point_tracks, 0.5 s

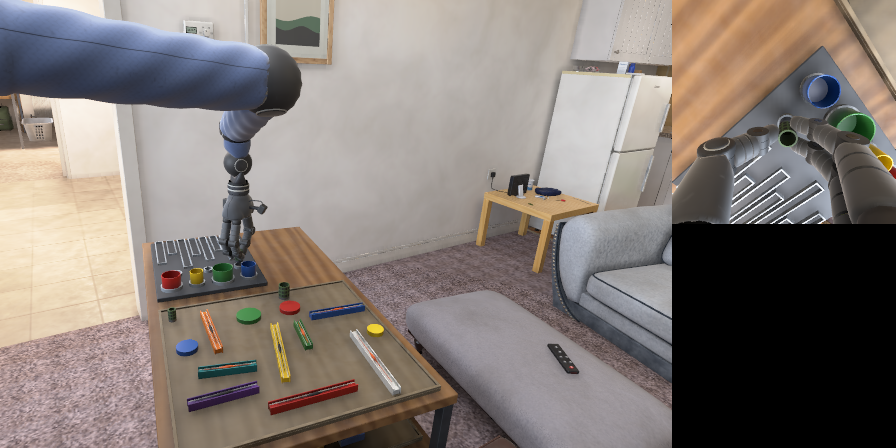R -283 78 1302, -6 93 35, -36 31 -88, 13, tips 0 -17 176, 15 17 178, -15 19 177. Base. Camera 616, 5 -93 -35
0: (238.0, 211.2, 1.260)
1: (241.8, 247.7, 1.317)
2: (235.8, 251.7, 1.288)
3: (0.000, -0.017, 0.176)
4: (0.015, 0.017, 0.178)
5: (-0.015, 0.019, 0.177)
base: (0.000, 0.000, 0.000)

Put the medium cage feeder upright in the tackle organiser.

0: (238.0, 211.6, 1.260)
1: (240.9, 248.9, 1.310)
2: (237.1, 251.4, 1.293)
3: (0.000, -0.011, 0.174)
4: (0.015, 0.011, 0.176)
5: (-0.015, 0.013, 0.176)
